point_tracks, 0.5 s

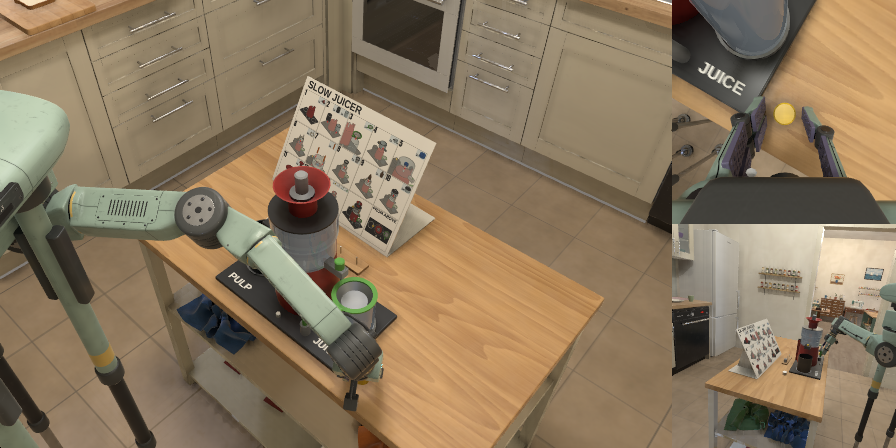R 51 295 1226, 9 36 93, 98 15 -15, 46. Base. Camera 1100, -1 -72 -70
0: (357.4, 361.6, 1.115)
1: (344.5, 367.6, 1.231)
2: (377.1, 373.8, 1.221)
base: (0.000, 0.000, 0.000)

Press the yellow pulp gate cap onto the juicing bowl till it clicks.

0: (357.5, 363.8, 1.119)
1: (344.7, 369.6, 1.236)
2: (377.2, 375.8, 1.226)
